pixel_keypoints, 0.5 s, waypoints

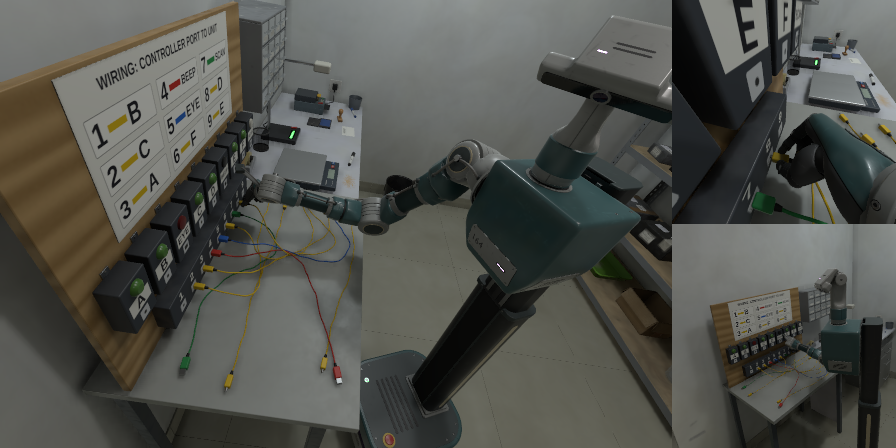R -316 -78 1093, -68 51 53, 11 -64 76, 0, tips 11 36 123, 16 58 126, 7 45 63, -10 43 56, -22 41 51. Base. Camera 1562, 15 -75 -65

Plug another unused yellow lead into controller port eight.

R426435500407466503407464496t507522491i505474488m500500500r500500499l501499500 B500500500
